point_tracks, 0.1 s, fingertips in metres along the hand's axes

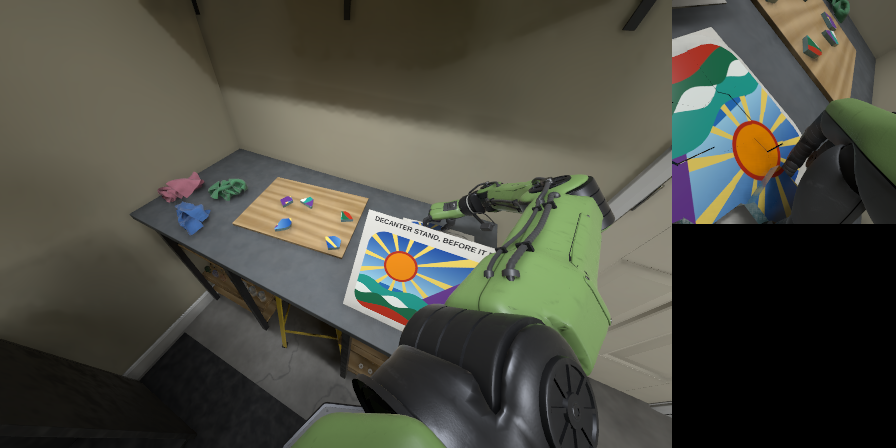R 359 11 817, 9 49 86, -95 -22 22, 28, tips 15 17 124, 15 74 125, 6 45 63, -10 42 56. Base. Head -40 45. Camera 638, 0 -70 -72
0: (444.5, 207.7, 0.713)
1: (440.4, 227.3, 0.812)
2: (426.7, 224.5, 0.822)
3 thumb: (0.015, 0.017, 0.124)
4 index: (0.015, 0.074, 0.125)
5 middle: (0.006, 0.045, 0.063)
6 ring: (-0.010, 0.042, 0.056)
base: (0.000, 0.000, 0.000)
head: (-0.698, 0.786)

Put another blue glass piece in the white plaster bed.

0: (444.3, 207.8, 0.713)
1: (440.7, 227.5, 0.811)
2: (426.3, 224.5, 0.823)
3 thumb: (0.015, 0.015, 0.124)
4 index: (0.015, 0.077, 0.125)
6 ring: (-0.010, 0.041, 0.056)
base: (0.000, 0.000, -0.001)
head: (-0.695, 0.786)
